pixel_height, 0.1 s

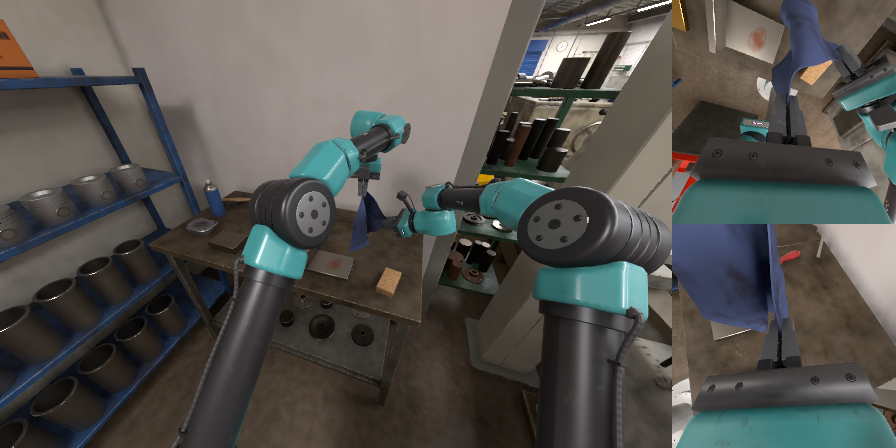R 187 459 675, -67 44 60, 55 -25 80, 2. L 85 317 653, -2 100 -1, 99 2 -15, 2. Camera 659, 0 57 83, 100 0 0

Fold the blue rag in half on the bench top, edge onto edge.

R391218212500498492498 L362188340508516498498
